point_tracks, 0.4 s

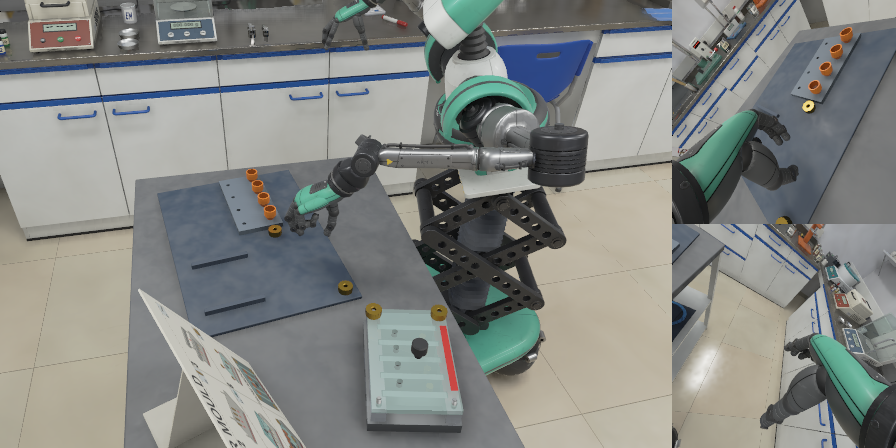R 30 -524 1716, -3 79 61, -100 -4 0, 96, tips 15 -12 123, 21 106 124, 4 106 125, -13 107 122, -28 104 102. L -45 10 1217, -1 79 62, 99 11 -12, 39, tips 15 -20 124, 23 -74 125, 6 -74 125, -10 -40 66, -21 -39 59. Base. Camera 844, 3 -79 -61
0: (347.0, 3.3, 1.642)
1: (365.1, 45.6, 1.716)
2: (325.6, 44.2, 1.716)
3: (0.015, -0.012, 0.123)
4: (0.021, 0.106, 0.124)
5: (0.004, 0.106, 0.125)
6: (-0.013, 0.107, 0.122)
7: (-0.028, 0.104, 0.102)
10: (312.9, 180.1, 1.143)
11: (327.3, 229.6, 1.214)
12: (299.6, 226.4, 1.221)
13: (0.015, -0.020, 0.124)
14: (0.023, -0.074, 0.125)
15: (0.006, -0.074, 0.125)
16: (-0.010, -0.040, 0.066)
17: (-0.021, -0.039, 0.059)
base: (0.000, 0.000, 0.000)

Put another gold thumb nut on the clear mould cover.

0: (347.0, 3.2, 1.642)
1: (365.1, 45.6, 1.716)
2: (325.7, 44.2, 1.716)
10: (288.4, 172.4, 1.187)
11: (303.3, 218.1, 1.265)
12: (276.1, 220.1, 1.257)
14: (0.024, -0.074, 0.125)
15: (0.006, -0.075, 0.125)
17: (-0.021, -0.038, 0.059)
